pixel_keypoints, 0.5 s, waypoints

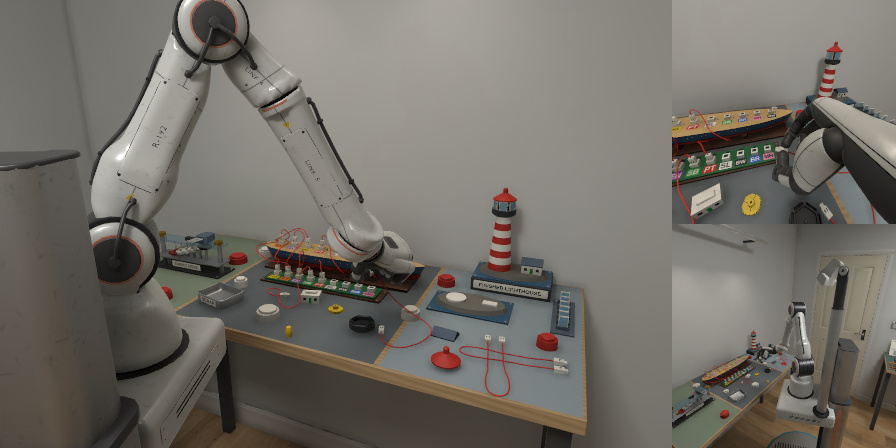R 80 123 1121, -21 62 76, 83 -29 47, 0, tips 25 52 154, 26 81 156, 9 63 91, -14 60 82, -31 59 74. Base. Camera 534, -2 -96 -29

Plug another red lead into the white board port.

R541539586527578584535577581t501506498i501494498m500500499r500501498l500501499 B500500500
